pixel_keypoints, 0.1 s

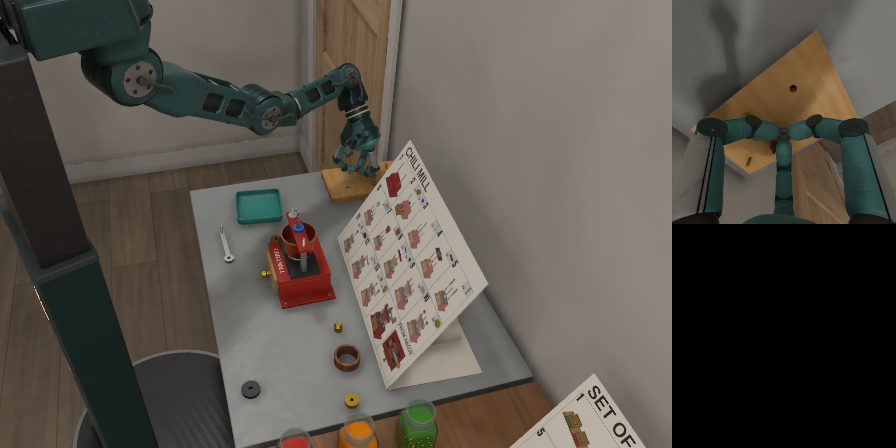R 57 -136 1620, -3 74 67, -63 -53 56, 14, tips 0 -16 136, 13 7 136, -13 7 136. Base. Camera 1025, 3 -74 -67

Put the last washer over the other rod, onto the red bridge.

R524357496523419499519413494t500503498i496498498m504498497 B500500500
